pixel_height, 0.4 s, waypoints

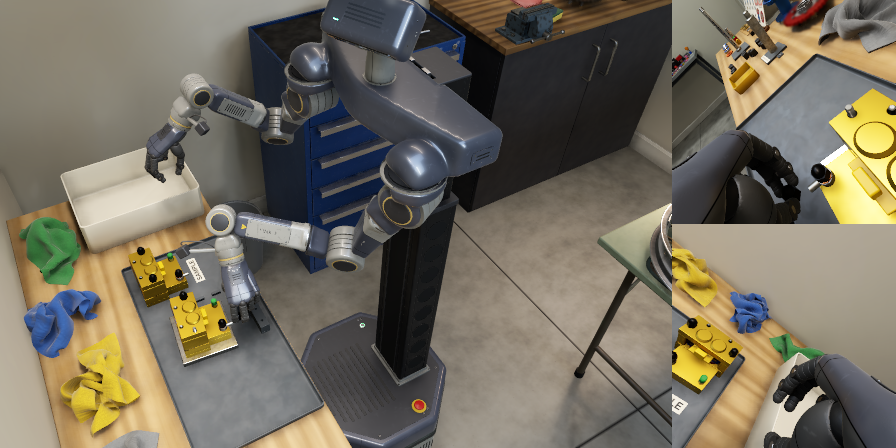R -434 1034 1224, 0 100 0, -88 0 -48, 29, tips 15 25 124, 24 69 125, 6 68 125, -10 40 66, -21 39 59. L -234 1188 886, 0 100 1, -37 -1 93, 8, tips 16 -35 124, 25 -59 126, 5 -57 125, -10 -40 58, -21 -40 53. Base. Camera 1272, 0 71 71, 100 0 0

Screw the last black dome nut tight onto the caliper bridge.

R169172237500500500501t500499500i500501500m500501500r500500500l500500500 L216311127499461499492t502482493i497513495m500507497r499499498l500499498 B500500500
